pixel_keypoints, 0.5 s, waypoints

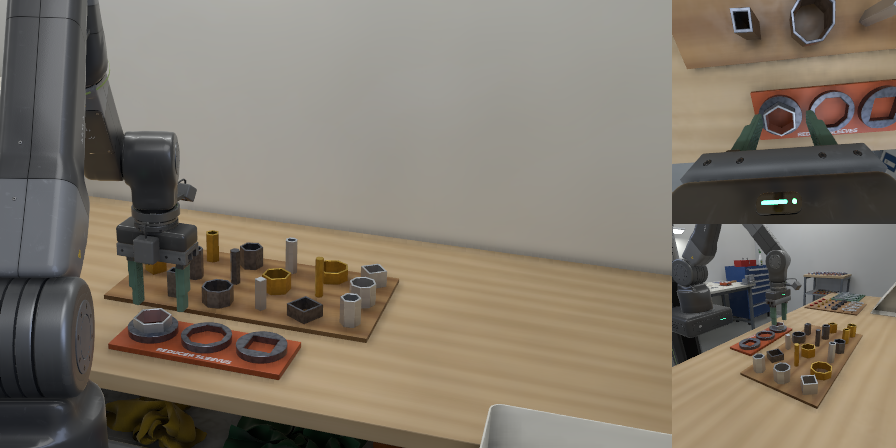R -266 114 1357, -3 93 37, 96 13 -25, 62. Base. Camera 1476, 3 -93 -37

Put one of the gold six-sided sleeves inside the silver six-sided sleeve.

R386451549366552547409562548 B500500500
